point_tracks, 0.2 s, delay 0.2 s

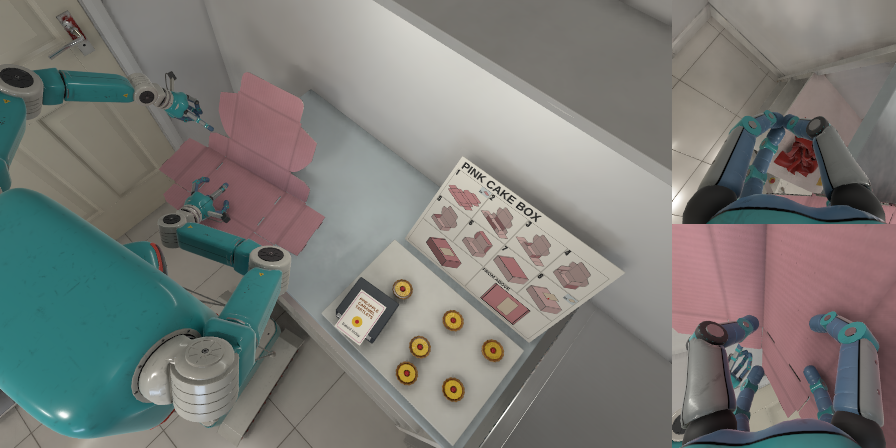R -358 -95 1139, 24 -52 82, -79 39 48, 69, tips 0 -41 123, 42 0 123, 0 41 123, -42 0 123. L -462 -368 1279, 42 6 91, 60 -76 -23, 1, tips 0 7 123, 9 0 124, 0 -8 123, -100 0 104. Base. Camera 1886, 0 -42 -91
0: (193.0, 211.2, 1.041)
1: (224.6, 184.6, 1.118)
2: (205.6, 197.4, 1.161)
3: (0.000, -0.041, 0.123)
4: (0.042, 0.000, 0.123)
5: (0.000, 0.041, 0.123)
6: (-0.042, 0.000, 0.123)
10: (167.5, 100.1, 1.170)
11: (198.5, 110.1, 1.276)
12: (195.2, 115.4, 1.281)
13: (0.000, 0.007, 0.123)
14: (0.009, 0.000, 0.124)
15: (0.000, -0.008, 0.123)
16: (-0.100, 0.000, 0.104)
base: (0.000, 0.000, 0.000)

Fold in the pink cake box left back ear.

0: (195.0, 211.8, 1.048)
1: (227.3, 184.8, 1.123)
2: (206.6, 198.7, 1.170)
4: (0.057, 0.000, 0.124)
5: (0.000, 0.049, 0.124)
10: (174.1, 109.1, 1.166)
11: (202.7, 121.3, 1.276)
12: (199.2, 126.2, 1.278)
14: (0.007, 0.000, 0.123)
15: (0.000, -0.007, 0.123)
16: (-0.100, 0.000, 0.105)
